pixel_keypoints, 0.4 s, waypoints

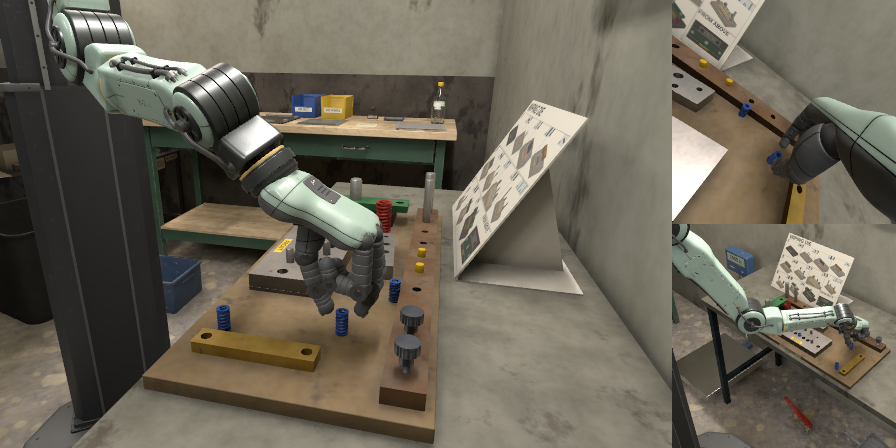R 9 93 525, 4 95 32, 97 4 -23, 11, tips 19 35 148, 21 78 150, 8 53 89, -13 48 79. Base. Camera 321, 2 -94 -33

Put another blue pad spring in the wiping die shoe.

R501483508497624505515626509t500505500i500493500m500500500r500500500 B500500500
